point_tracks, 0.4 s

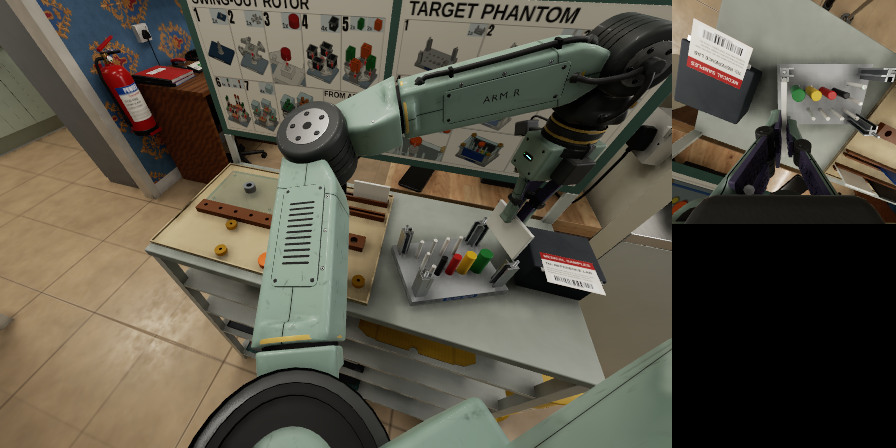R 320 -20 466, 0 68 73, -99 9 -9, 5. Base. Head -23 47. Camera 1347, 0 -68 -73
0: (553.7, 153.6, 0.378)
1: (518.8, 211.2, 0.467)
2: (505.9, 212.5, 0.465)
base: (0.000, 0.000, 0.000)
head: (-0.401, 0.821)

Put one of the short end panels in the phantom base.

0: (548.2, 161.5, 0.388)
1: (513.9, 216.6, 0.477)
2: (503.7, 217.6, 0.475)
